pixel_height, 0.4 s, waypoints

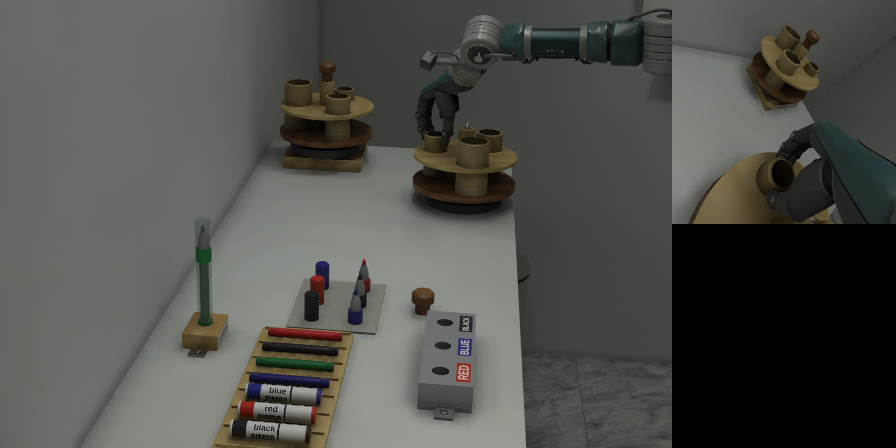R 199 602 2016, 1 100 -1, -50 1 87, 35, tips 15 21 124, 23 71 125, 6 70 125, -10 43 56, -22 42 51. Base. Camera 723, 1 36 93, 100 -2 0

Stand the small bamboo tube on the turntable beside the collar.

R435139114500500500485t502518496i499490498m500492498r500499500l500500500 B500500500
